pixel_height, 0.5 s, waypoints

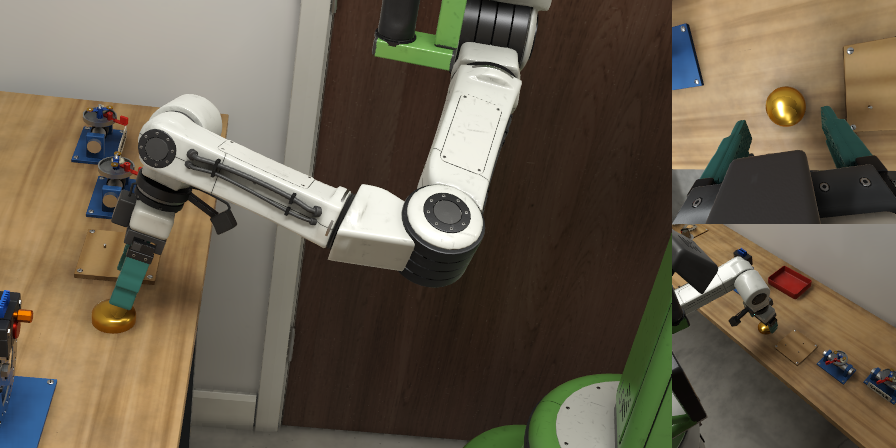R -167 876 1144, -28 95 -17, -5 16 99, 83. Camera 936, 7 55 83, 99 -12 0

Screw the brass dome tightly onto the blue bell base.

R115295038518500470493
